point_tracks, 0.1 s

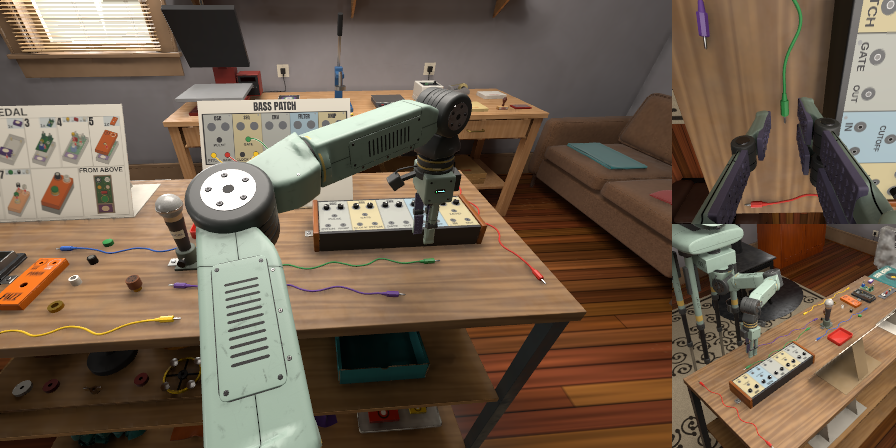R 190 14 646, 7 80 59, -5 -59 80, 25. Base. Head -4 36. Camera 1336, 0 -81 -59
0: (431.7, 179.1, 0.575)
1: (428.4, 236.3, 0.628)
2: (422.3, 223.4, 0.664)
base: (0.000, 0.000, 0.000)
head: (-0.070, 0.628)

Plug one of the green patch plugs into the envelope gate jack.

0: (430.5, 189.4, 0.592)
1: (428.1, 244.1, 0.646)
2: (421.6, 231.1, 0.681)
